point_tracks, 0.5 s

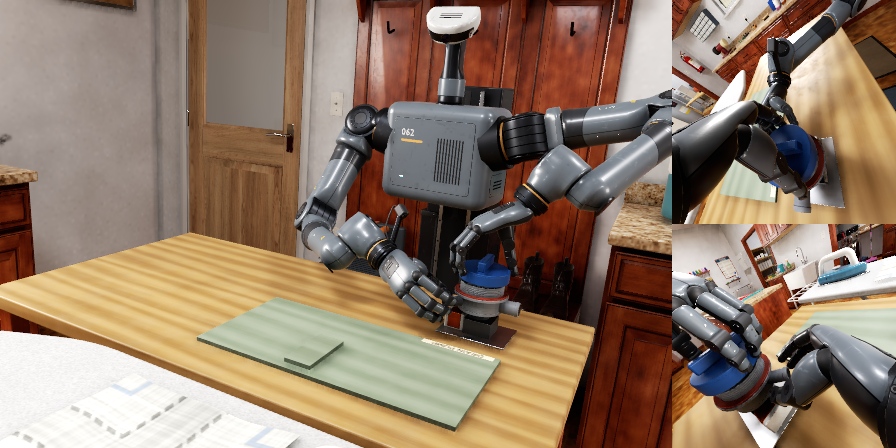R 207 139 1080, 83 56 4, -11 24 -96, 40, tips 17 18 123, 26 75 125, 6 75 124, -15 76 121. L 278 80 1077, -7 97 24, 99 8 -6, 86, tips 17 6 124, 28 -95 125, 6 -97 125, -17 -91 121. Base. Camera 455, 6 -97 -24
0: (392.8, 261.7, 1.075)
1: (444.4, 291.5, 1.109)
2: (446.7, 303.2, 1.051)
3: (0.017, 0.018, 0.123)
4: (0.026, 0.075, 0.125)
5: (0.006, 0.075, 0.124)
6: (-0.015, 0.076, 0.121)
10: (492.3, 203.3, 1.048)
11: (512.4, 268.3, 1.074)
12: (455.2, 263.4, 1.080)
13: (0.017, 0.006, 0.124)
14: (0.028, -0.095, 0.125)
15: (0.006, -0.097, 0.125)
16: (-0.017, -0.091, 0.121)
base: (0.000, 0.000, 0.000)

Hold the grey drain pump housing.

0: (392.7, 261.5, 1.075)
1: (444.5, 292.5, 1.103)
2: (446.3, 301.7, 1.057)
3: (0.017, 0.025, 0.123)
4: (0.026, 0.067, 0.125)
5: (0.006, 0.067, 0.124)
6: (-0.015, 0.068, 0.121)
10: (491.2, 208.8, 1.050)
11: (507.0, 273.2, 1.077)
12: (458.7, 269.0, 1.082)
13: (0.019, -0.027, 0.126)
14: (0.027, -0.074, 0.126)
15: (0.005, -0.086, 0.125)
16: (-0.017, -0.092, 0.121)
